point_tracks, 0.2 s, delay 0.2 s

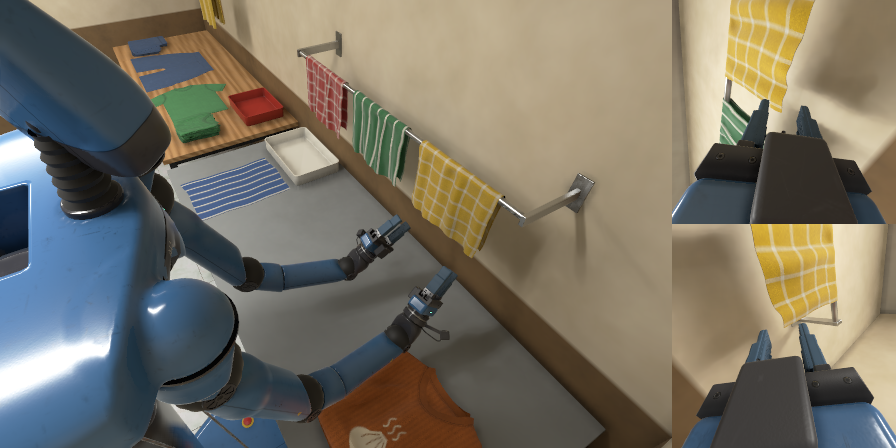R 296 132 1028, 59 -80 -11, -51 -26 -82, 42. L 196 -1 1174, 72 -64 -28, 62 40 68, 42. Base. Camera 1133, -1 -72 -70
0: (419.5, 308.5, 1.041)
1: (450.5, 274.9, 1.053)
2: (444.1, 271.2, 1.003)
10: (370.5, 247.5, 1.207)
11: (405.2, 226.7, 1.195)
12: (394.9, 218.5, 1.152)
base: (0.000, 0.000, 0.000)

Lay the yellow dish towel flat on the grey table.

0: (422.6, 304.7, 1.041)
1: (453.4, 270.7, 1.050)
2: (446.6, 267.4, 1.000)
10: (373.5, 244.1, 1.208)
11: (407.6, 222.2, 1.193)
12: (396.8, 214.5, 1.151)
